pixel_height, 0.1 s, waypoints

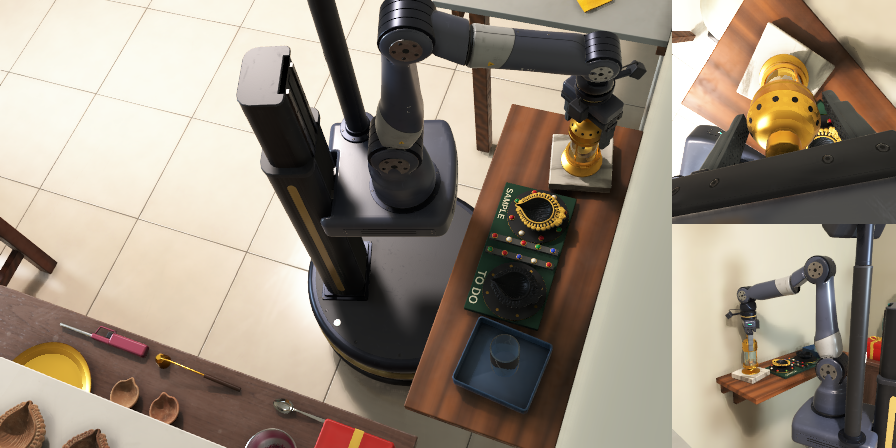R 244 1365 863, 0 100 0, 59 0 -80, 82. Camera 1514, -17 88 45, 98 19 0

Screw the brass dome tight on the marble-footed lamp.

R586127150500438500500
